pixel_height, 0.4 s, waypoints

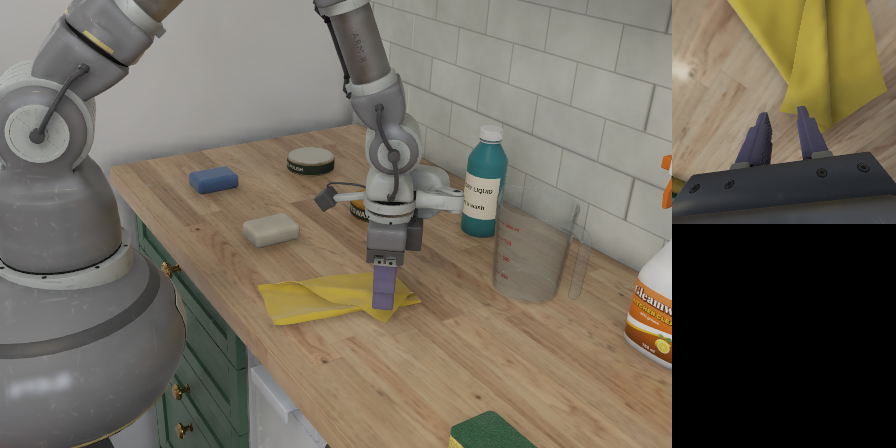R 81 544 891, 0 100 3, 12 -3 99, 33. Camera 593, 1 44 90, 100 -3 0

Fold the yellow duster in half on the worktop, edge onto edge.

R378309014509498499491
